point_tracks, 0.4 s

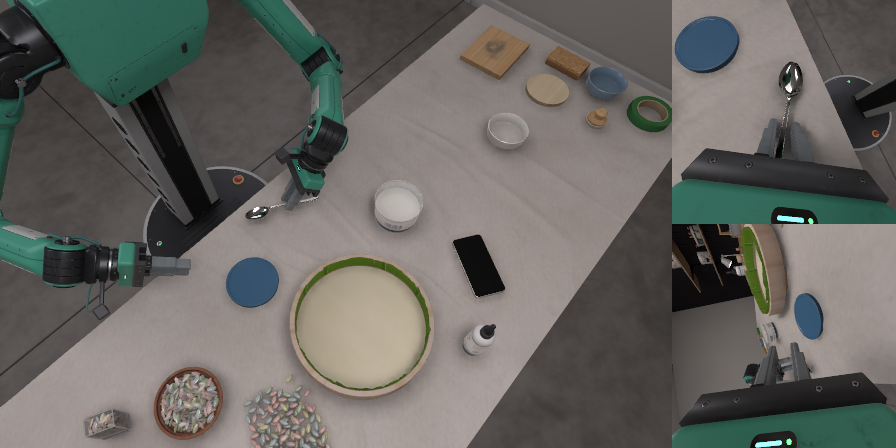R -311 88 922, 91 7 41, -39 48 79, 20. L -118 -56 1118, -48 67 57, -35 -74 58, 21. Camera 976, 0 -48 -88
0: (117.5, 264.1, 0.873)
1: (183.8, 262.3, 0.907)
2: (181.3, 270.1, 0.938)
10: (309.0, 164.3, 1.050)
11: (285.0, 194.5, 1.130)
12: (289.6, 206.2, 1.107)

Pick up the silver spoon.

0: (117.6, 264.2, 0.873)
1: (183.9, 262.3, 0.907)
2: (181.4, 270.2, 0.938)
10: (309.3, 164.9, 1.052)
11: (285.3, 195.0, 1.132)
12: (290.0, 206.7, 1.108)
